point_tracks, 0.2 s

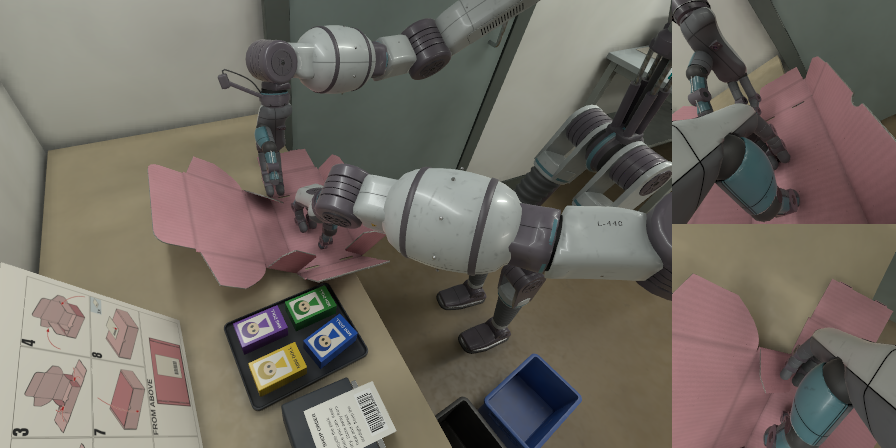R -139 -92 849, 15 98 -15, -17 17 97, 70, tips 21 13 153, 30 103 155, 6 103 154. L -44 19 849, -8 66 74, 52 66 -54, 40, tips 21 -28 153, 30 -88 154, 6 -89 155. Base. Camera 1474, 7 -66 -75
0: (266.2, 131.3, 0.867)
1: (273.0, 176.0, 0.806)
2: (272.5, 187.2, 0.893)
3: (0.021, 0.013, 0.153)
4: (0.030, 0.103, 0.155)
5: (0.006, 0.103, 0.154)
10: (317.7, 192.6, 0.760)
11: (321.9, 240.6, 0.833)
12: (308.7, 222.6, 0.865)
13: (0.021, -0.028, 0.153)
14: (0.030, -0.088, 0.154)
15: (0.006, -0.089, 0.155)
base: (0.000, 0.000, 0.000)

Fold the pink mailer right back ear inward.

0: (262.9, 119.8, 0.890)
1: (269.0, 161.0, 0.825)
2: (268.4, 174.8, 0.912)
3: (0.021, 0.012, 0.153)
5: (0.005, 0.103, 0.154)
10: (318.5, 197.0, 0.766)
11: (322.6, 244.3, 0.840)
12: (308.9, 225.2, 0.873)
13: (0.021, -0.026, 0.154)
